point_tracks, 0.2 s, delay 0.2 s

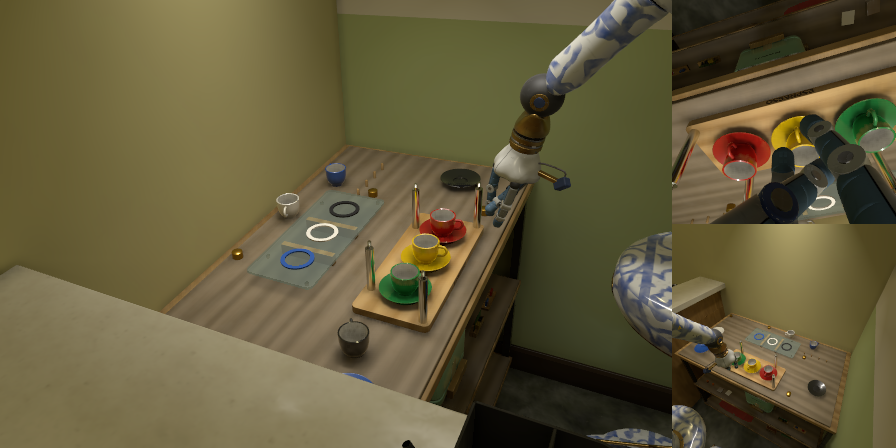R 329 -25 1191, -11 79 61, -95 9 -29, 33, tips 0 31 132, 15 14 156, -19 10 156. Base. Camera 839, -7 -84 -53
0: (519.0, 159.1, 1.118)
1: (512.7, 209.5, 1.199)
2: (489.2, 211.7, 1.184)
3: (0.000, 0.031, 0.132)
4: (0.015, 0.014, 0.156)
5: (-0.019, 0.010, 0.156)
base: (0.000, 0.000, 0.000)

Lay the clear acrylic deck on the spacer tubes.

0: (518.9, 159.1, 1.118)
1: (506.7, 210.1, 1.195)
2: (495.1, 211.2, 1.187)
3: (0.000, -0.001, 0.148)
4: (0.015, 0.009, 0.109)
5: (-0.016, 0.009, 0.109)
